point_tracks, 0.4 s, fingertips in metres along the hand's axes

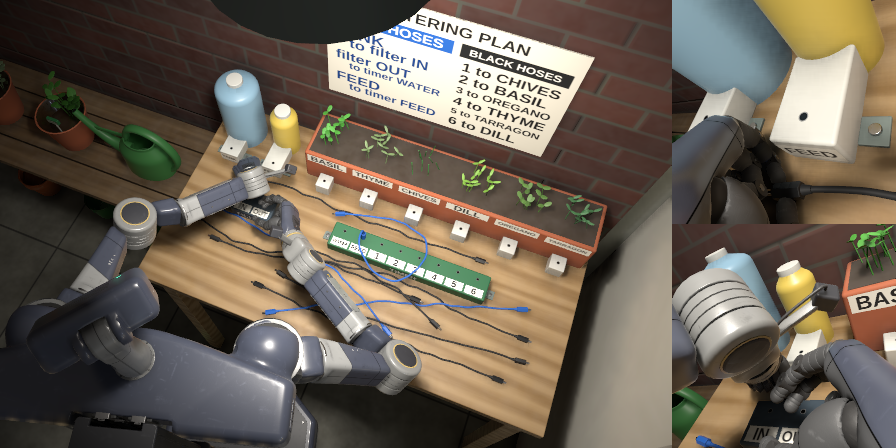R -193 -33 1570, -79 -13 60, 40 -85 34, 28, tips 15 25 124, 23 68 125, 6 68 125, -10 40 66, -22 39 60. L -221 -116 1743, 1 42 91, 32 86 -40, 4, tips 18 -33 105, 19 -59 106, 6 -43 70, -10 -40 62, -21 -40 56. Base. Camera 2372, -2 -42 -91
0: (294.8, 215.8, 1.498)
1: (255.4, 218.1, 1.562)
2: (263.7, 202.3, 1.579)
3 thumb: (0.015, 0.025, 0.124)
4 index: (0.023, 0.068, 0.125)
5 middle: (0.006, 0.068, 0.125)
6 ring: (-0.010, 0.040, 0.066)
7 little: (-0.022, 0.039, 0.060)
10: (251.3, 160.1, 1.634)
11: (258.1, 185.4, 1.738)
12: (255.9, 178.5, 1.748)
13 thumb: (0.018, -0.033, 0.105)
14 index: (0.019, -0.059, 0.106)
15 middle: (0.006, -0.043, 0.070)
16 ring: (-0.010, -0.040, 0.062)
17 little: (-0.021, -0.040, 0.056)
base: (0.000, 0.000, 0.000)

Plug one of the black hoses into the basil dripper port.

0: (294.1, 215.7, 1.499)
1: (254.7, 218.1, 1.563)
2: (263.1, 202.2, 1.579)
5 middle: (0.006, 0.069, 0.125)
6 ring: (-0.010, 0.040, 0.067)
7 little: (-0.021, 0.039, 0.060)
10: (250.2, 159.5, 1.627)
11: (257.6, 184.4, 1.732)
12: (255.8, 178.4, 1.740)
13 thumb: (0.018, -0.039, 0.103)
14 index: (0.019, -0.054, 0.104)
15 middle: (0.006, -0.043, 0.065)
16 ring: (-0.010, -0.041, 0.058)
17 little: (-0.021, -0.041, 0.053)
